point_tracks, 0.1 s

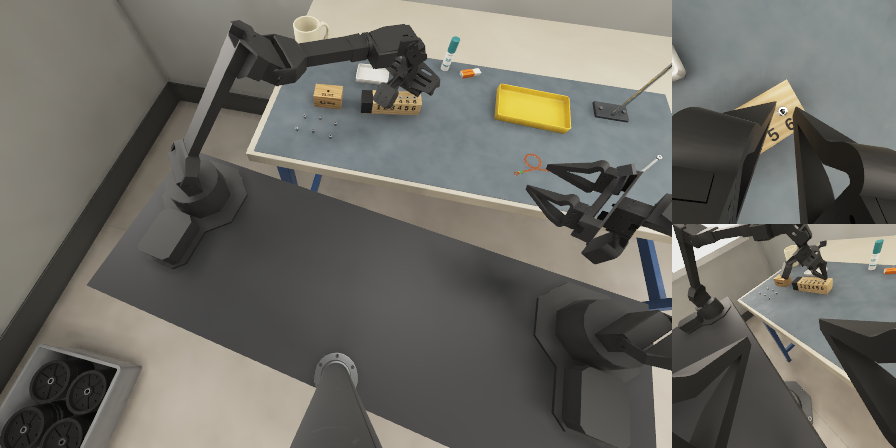R 358 -75 482, -63 -47 62, 75 -58 32, 66. L 219 -365 779, 35 11 93, 68 65 -34, 17. Camera 630, 0 -40 -92
0: (632.1, 210.9, 0.408)
1: (529.5, 193.5, 0.469)
2: (555.2, 166.8, 0.496)
10: (409.3, 64.6, 0.668)
11: (419.0, 95.4, 0.773)
12: (408.5, 88.8, 0.786)

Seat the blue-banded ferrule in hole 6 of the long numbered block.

0: (632.2, 210.8, 0.408)
1: (529.5, 193.4, 0.468)
2: (555.2, 166.7, 0.496)
10: (409.6, 54.3, 0.641)
11: (422.0, 88.6, 0.744)
12: (407.4, 79.6, 0.761)
